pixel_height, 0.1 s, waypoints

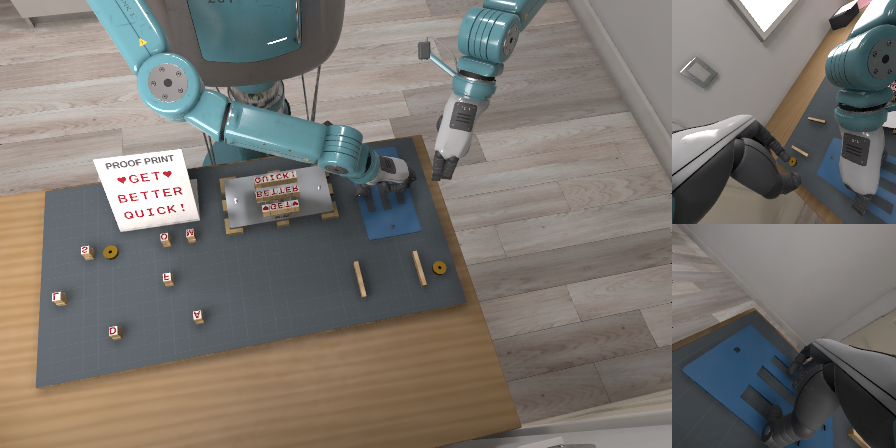R 139 861 488, 0 100 -1, 98 0 21, 32, tips 15 14 108, 15 80 109, 6 43 74. L 208 691 443, 0 100 0, 21 0 98, 10, tips 15 -29 124, 15 -65 125, 7 -43 74. Base. Camera 876, 4 90 43, 100 -5 0

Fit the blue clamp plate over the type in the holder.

R381191011500500500501t500500501i500500501m500500500 L437165185500500500499t500500500i500499500m500500500 B500500500
